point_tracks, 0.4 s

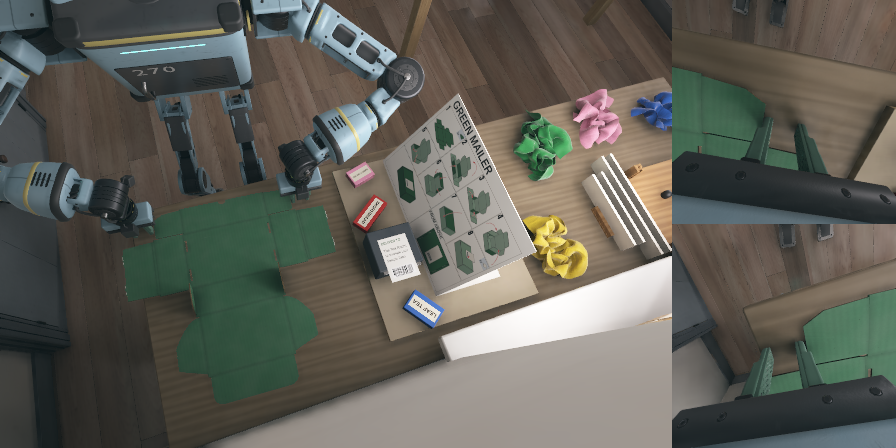R -517 20 1118, -8 36 93, 96 -21 16, 30. L -103 -77 1185, -6 36 93, 96 -23 15, 29. Base. Camera 1095, 7 -36 -93
0: (123.6, 213.2, 1.007)
1: (131.5, 232.6, 1.114)
2: (150.9, 228.6, 1.122)
10: (297.9, 176.1, 1.074)
11: (307.2, 193.9, 1.189)
12: (290.2, 197.7, 1.182)
base: (0.000, 0.000, 0.000)

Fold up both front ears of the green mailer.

0: (125.5, 209.8, 0.998)
1: (133.4, 229.6, 1.105)
2: (153.1, 225.5, 1.113)
10: (297.2, 177.2, 1.075)
11: (306.6, 194.9, 1.190)
12: (289.3, 198.7, 1.183)
